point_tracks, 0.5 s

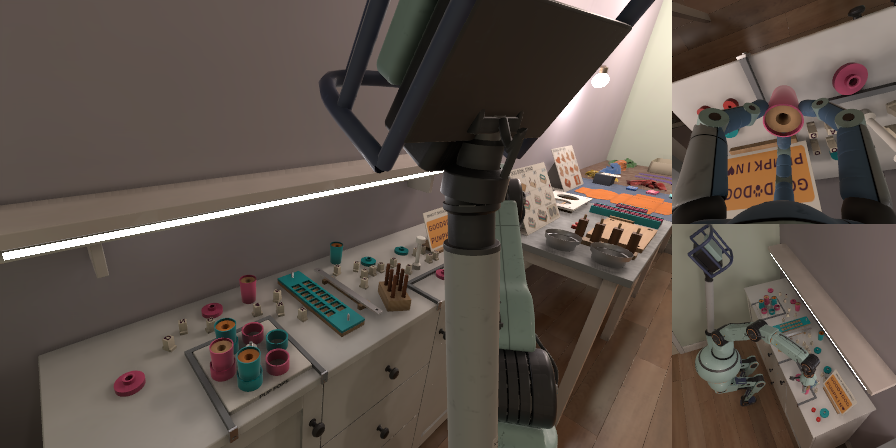R 463 66 1159, -5 92 38, -99 -8 8, 38, tips 0 -28 146, 24 13 146, -23 13 146. Base. Camera 573, 5 -92 -38
0: (476.4, 209.5, 1.113)
1: (477.8, 242.8, 1.156)
2: (460.4, 241.3, 1.161)
3: (0.000, -0.028, 0.146)
4: (0.024, 0.013, 0.146)
5: (-0.023, 0.013, 0.146)
base: (0.000, 0.000, 0.000)

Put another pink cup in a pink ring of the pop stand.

0: (465.8, 190.6, 1.044)
1: (465.2, 226.4, 1.090)
2: (451.7, 225.6, 1.091)
3: (0.000, -0.018, 0.143)
4: (0.010, 0.006, 0.141)
5: (-0.009, 0.005, 0.140)
